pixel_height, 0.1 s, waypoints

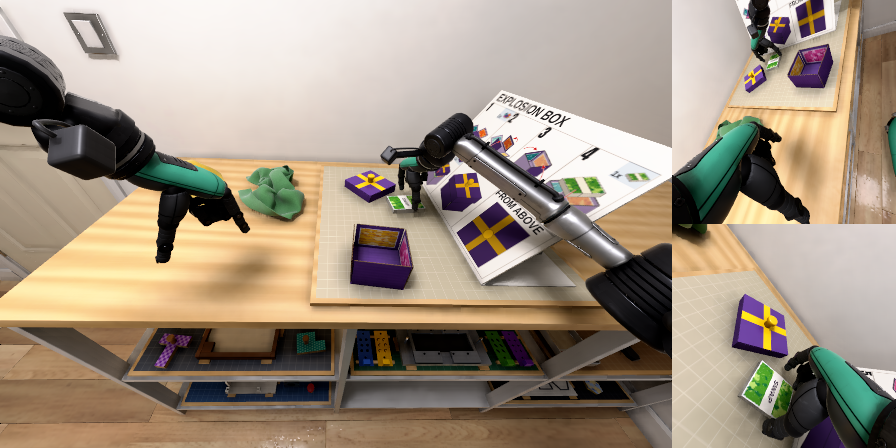R 208 325 510, 17 99 3, -14 0 99, 54, tips 15 0 124, 15 94 126, 6 44 74, -10 40 66, -21 39 60. L -183 246 244, -11 99 -11, -69 -15 -71, 71, tips 15 12 123, 15 -104 124, 6 -44 74, -10 -40 66, -21 -39 60. Base. Camera 374, 3 65 76, 100 -4 0

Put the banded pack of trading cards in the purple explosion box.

R405202024500499500499t500500500i500500499m500500500l500500500 L208238127500499500499t500500500i500499500m500500500r500501501l500501501 B500500500
